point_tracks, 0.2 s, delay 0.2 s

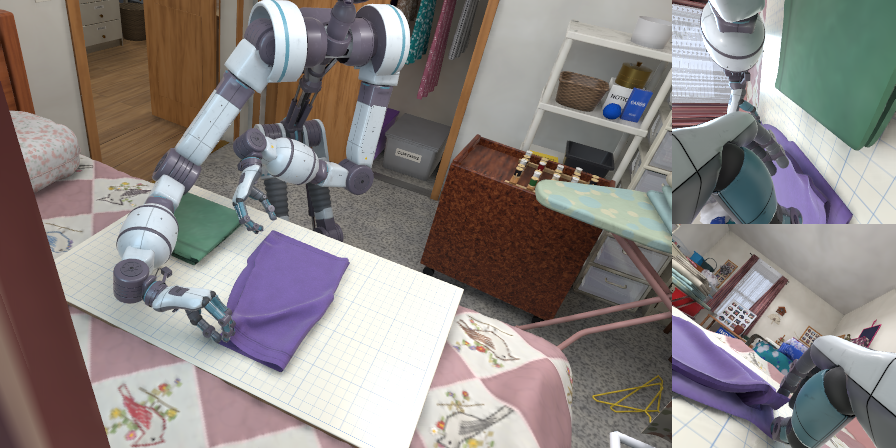R -278 265 1190, 54 81 22, 77 -37 -52, 21, tips 21 38 153, 30 79 155, 6 80 154. L -224 -9 1527, 56 82 15, 53 -49 70, 56, tips 21 -20 153, 30 -96 155, 6 -96 154. Base. Camera 978, 14 -81 -57
0: (190.5, 293.6, 1.165)
1: (214.8, 334.6, 1.201)
2: (226.0, 330.2, 1.180)
3: (0.021, 0.038, 0.153)
4: (0.030, 0.079, 0.155)
5: (0.006, 0.080, 0.154)
10: (240.1, 188.4, 1.509)
11: (270.4, 214.5, 1.553)
12: (255.0, 226.3, 1.501)
13: (0.021, -0.020, 0.153)
14: (0.030, -0.096, 0.155)
15: (0.006, -0.096, 0.154)
base: (0.000, 0.000, 0.000)

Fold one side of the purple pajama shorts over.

0: (182.5, 284.6, 1.162)
1: (203.5, 326.7, 1.206)
2: (219.1, 321.4, 1.177)
3: (0.021, 0.028, 0.153)
4: (0.030, 0.084, 0.155)
5: (0.006, 0.085, 0.154)
10: (240.1, 188.4, 1.509)
11: (270.4, 214.5, 1.553)
12: (255.0, 226.3, 1.500)
14: (0.030, -0.096, 0.154)
